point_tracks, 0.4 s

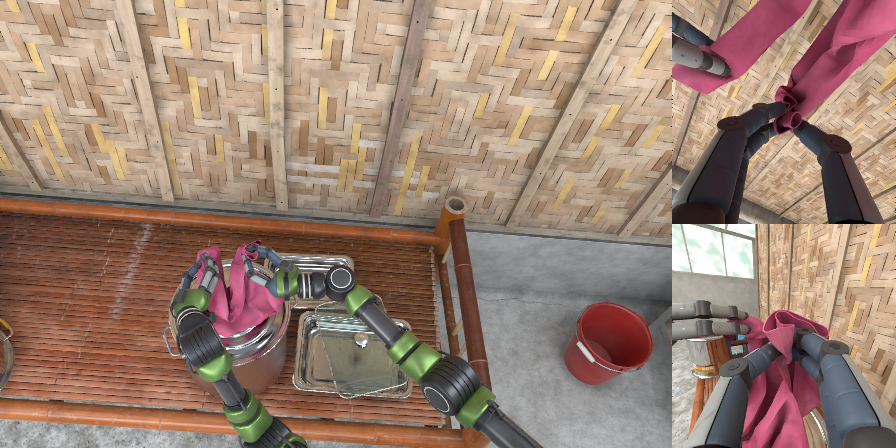R -215 76 1450, -83 -53 20, 56 -72 41, 0, tips 0 -2 145, 12 4 147, -12 6 148. L -315 91 1429, 15 -79 60, -90 14 41, 0, tips 0 6 146, 12 -7 148, -12 -6 147. Camera 1783, 7 -59 -80
0: (286.6, 281.3, 1.426)
1: (244.2, 257.4, 1.446)
2: (249.3, 251.3, 1.454)
3: (0.000, -0.002, 0.145)
4: (0.012, 0.004, 0.147)
5: (-0.012, 0.006, 0.148)
10: (189.0, 304.2, 1.358)
11: (200.3, 261.2, 1.433)
12: (207.1, 260.2, 1.425)
13: (0.000, 0.006, 0.146)
14: (0.012, -0.007, 0.148)
15: (-0.012, -0.006, 0.147)

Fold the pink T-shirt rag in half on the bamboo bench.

0: (288.5, 292.5, 1.466)
1: (246.1, 272.2, 1.489)
2: (250.5, 265.6, 1.495)
3: (0.000, 0.027, 0.125)
4: (0.012, -0.019, 0.133)
5: (-0.012, -0.021, 0.133)
10: (191.0, 318.1, 1.395)
11: (203.6, 276.7, 1.474)
12: (209.5, 275.3, 1.464)
13: (0.000, -0.025, 0.126)
14: (0.012, 0.020, 0.133)
15: (-0.012, 0.019, 0.133)
